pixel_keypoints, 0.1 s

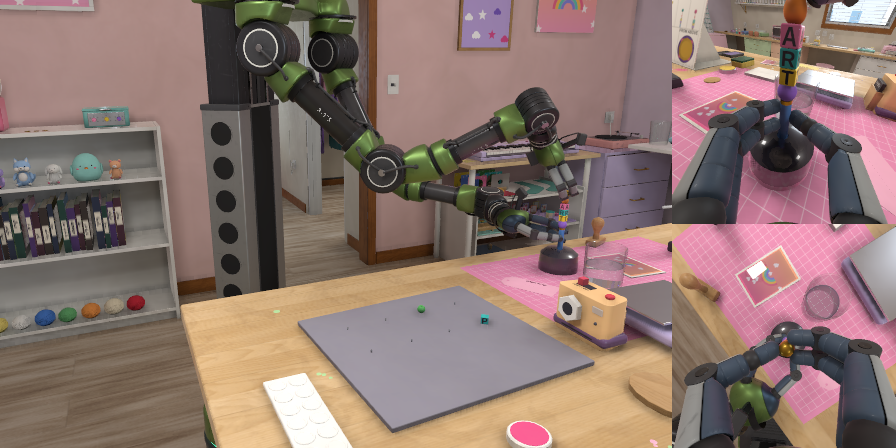R 534 -63 1223, 45 87 18, -16 28 -95, 8, tips 0 -13 129, 12 12 131, -12 12 130. L 526 28 1252, 71 32 -63, -70 21 -69, 7, tips 0 13 145, 12 -11 146, -12 -10 146. Base. Camera 467, -2 -96 -28

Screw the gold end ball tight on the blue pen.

R710387519730457494728459503t500503499i500498499m500498499 L673493500718517502722514498t500491497i500507498m500510496 B500500500
